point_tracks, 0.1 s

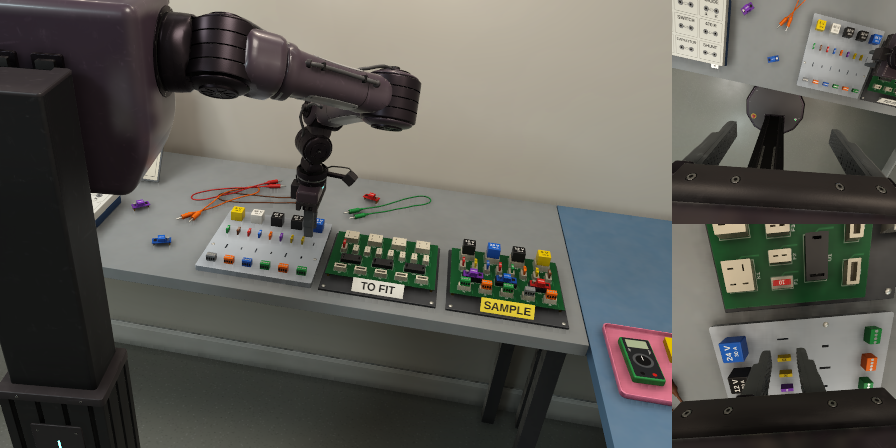R -59 8 1468, -5 85 52, -18 51 -84, 29. L -333 -266 1177, -6 85 52, 100 8 -1, 110. Base. Camera 824, 6 -85 -52
0: (311.1, 180.2, 1.406)
1: (311.5, 221.0, 1.489)
2: (307.0, 231.9, 1.448)
10: (148.8, 12.5, 1.115)
11: (189.6, 81.7, 1.176)
12: (119.8, 76.2, 1.178)
base: (0.000, 0.000, 0.000)

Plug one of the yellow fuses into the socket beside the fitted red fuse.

0: (304.6, 182.9, 1.413)
1: (305.3, 223.4, 1.496)
2: (300.6, 234.2, 1.455)
10: (149.0, 12.6, 1.114)
11: (189.9, 81.8, 1.176)
12: (120.0, 76.4, 1.178)
